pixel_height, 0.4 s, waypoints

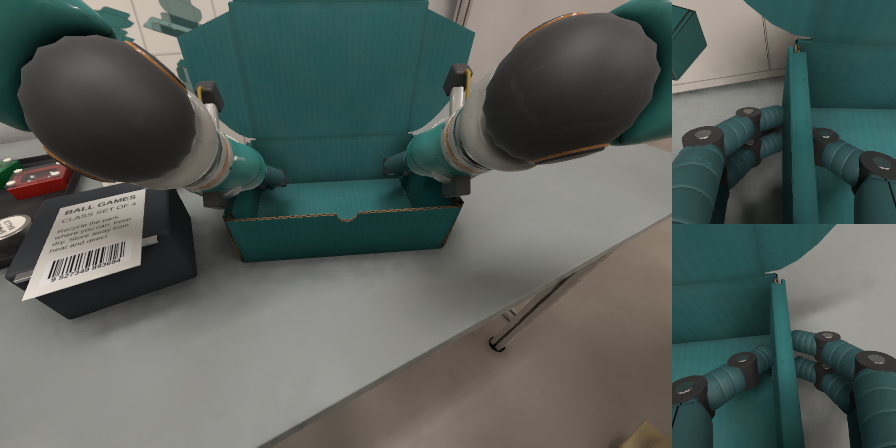R 117 209 326, -3 68 73, 100 0 4, 9, tips 0 -15 143, 12 11 144, -12 11 144. L -122 222 310, -2 71 71, 100 -2 5, 3, tips 0 14 143, 12 -6 145, -12 -6 145. Base. Head 0 44. Camera 247, 0 70 72, 100 0 0

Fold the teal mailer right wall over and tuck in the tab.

R416173033499500500492t500522491i500484493m500483493 L251184024500500500497t500477488i500521489m500516492 B500500500 E500500
